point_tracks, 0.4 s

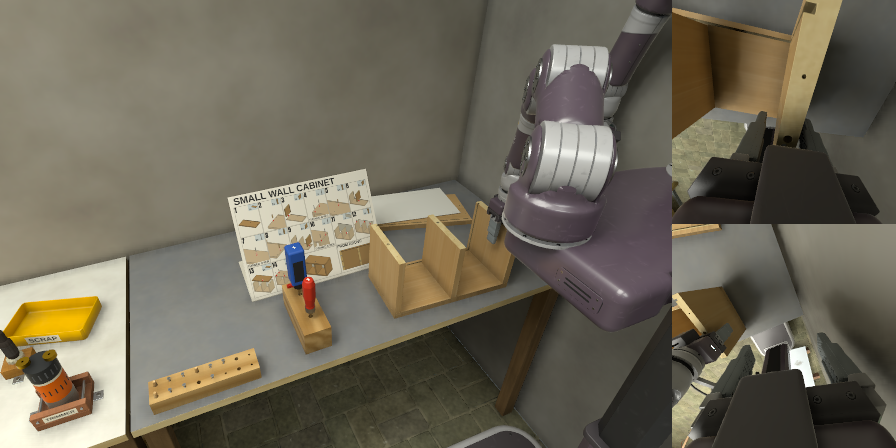R 653 -144 1126, 2 82 57, 99 -11 13, 90. L 466 33 1187, 1 82 58, 94 -20 27, 48. Base. Camera 1659, -2 -82 -57
0: (592.5, 126.7, 1.058)
1: (558.9, 171.2, 1.119)
2: (596.4, 167.4, 1.133)
10: (509.3, 198.8, 1.118)
11: (509.5, 232.3, 1.196)
12: (489.4, 237.3, 1.178)
base: (0.000, 0.000, 0.000)

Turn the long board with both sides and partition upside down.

0: (589.8, 127.6, 1.056)
1: (569.4, 170.9, 1.122)
2: (581.0, 169.7, 1.126)
10: (511.9, 188.3, 1.099)
11: (511.9, 223.1, 1.177)
12: (491.5, 228.0, 1.159)
